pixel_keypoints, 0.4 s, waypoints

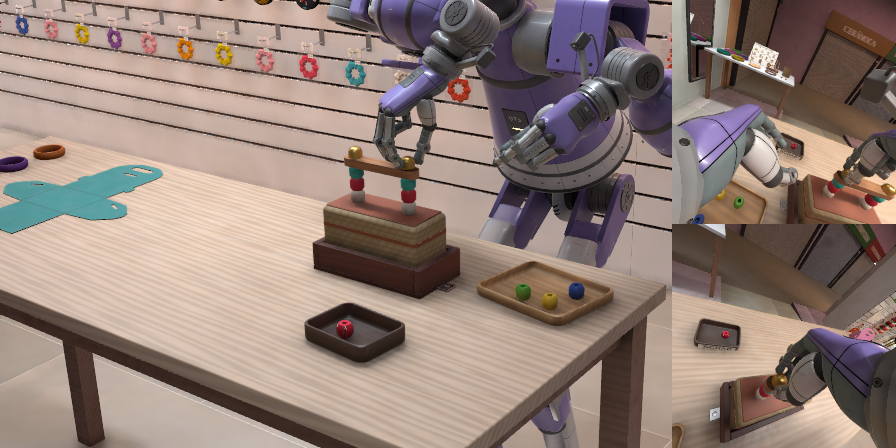R 110 -102 1709, 5 93 36, -98 12 -18, 16, tips 14 31 124, 24 63 125, 6 62 126, -10 43 56. L 246 -103 1631, -75 48 46, 30 -36 88, 22, tips 15 -21 124, 15 -73 125, 6 -43 74, -10 -40 66. Base. Camera 736, -5 -93 -36

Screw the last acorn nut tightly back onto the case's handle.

R567285500579393507561405493t500495500i500505500m500505500r500500502 L736330500t500500500i500501500m500500500r500500500 B500500500
